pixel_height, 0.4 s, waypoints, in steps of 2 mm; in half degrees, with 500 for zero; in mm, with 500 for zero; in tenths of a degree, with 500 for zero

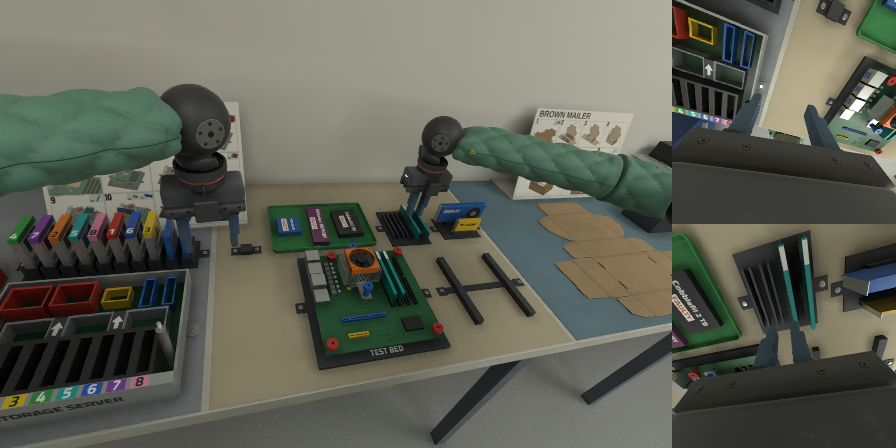R 277 490 679, 0 100 -1, 97 0 23, 18. L -154 397 400, 0 100 0, 94 0 34, 60. Base. Camera 1380, 9 64 77, 99 -14 0

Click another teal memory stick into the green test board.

R413210432501499500500 L211240492499500501500 B500500500
